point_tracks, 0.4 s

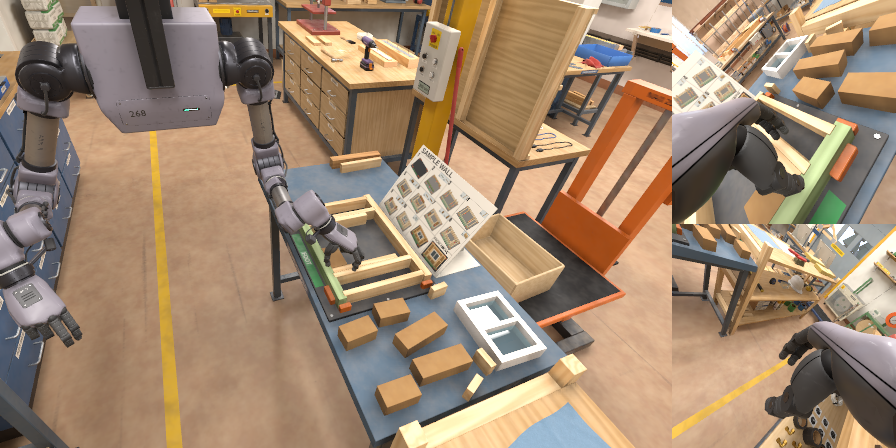R -593 228 806, -8 77 64, 79 44 -43, 59, tips 15 10 124, 24 84 125, 5 83 125, -11 40 66, -27 38 59. L 16 122 1117, -9 77 64, -100 -10 -2, 64, tips 15 -7 124, 24 -86 125, 5 -87 125, -11 -40 67, -27 -38 59. Base. Camera 894, 8 -77 -64
0: (39.8, 291.7, 0.730)
1: (55.3, 317.4, 0.823)
2: (72.1, 337.7, 0.789)
3: (0.015, 0.010, 0.124)
4: (0.024, 0.084, 0.125)
5: (0.005, 0.083, 0.125)
6: (-0.011, 0.040, 0.066)
7: (-0.027, 0.038, 0.059)
10: (344.6, 233.6, 1.041)
11: (326.6, 261.9, 1.116)
12: (354.3, 264.5, 1.118)
13: (0.015, -0.007, 0.124)
14: (0.024, -0.086, 0.125)
15: (0.005, -0.087, 0.125)
16: (-0.011, -0.040, 0.067)
17: (-0.027, -0.038, 0.059)
base: (0.000, 0.000, 0.000)

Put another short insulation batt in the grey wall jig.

0: (39.9, 291.7, 0.730)
1: (55.4, 317.3, 0.823)
2: (72.3, 337.6, 0.789)
3: (0.015, 0.009, 0.124)
4: (0.024, 0.083, 0.125)
6: (-0.012, 0.040, 0.065)
10: (350.0, 246.9, 1.000)
11: (332.1, 272.4, 1.086)
12: (359.2, 281.4, 1.067)
15: (0.005, -0.086, 0.125)
